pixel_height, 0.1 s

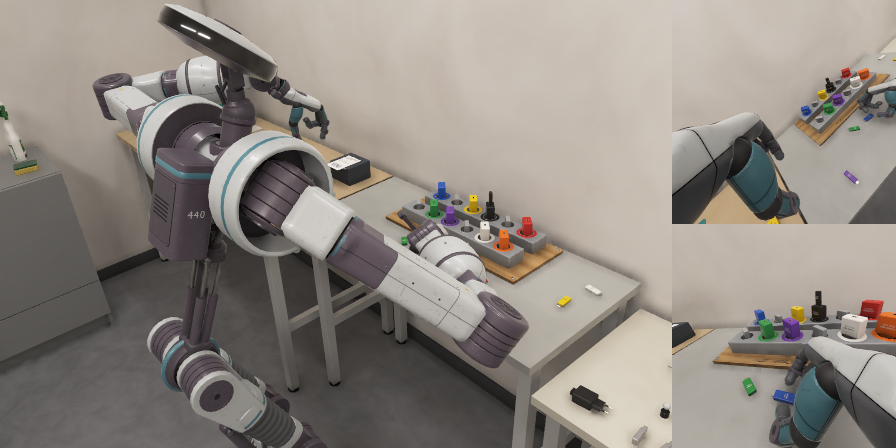R 165 984 1525, -38 77 52, 81 0 59, 19, tips 24 30 134, 26 83 135, 8 54 93. L -143 683 1769, 0 100 1, -92 0 -38, 37, tips 21 -18 153, 21 -97 154, 9 -55 93. Base. Camera 1008, -5 50 87, 100 9 0

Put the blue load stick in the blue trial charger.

R418249021500500500495t500504499i500496499m500500499 L310136324500500500499t500500500i500499501m500501500 B500500500
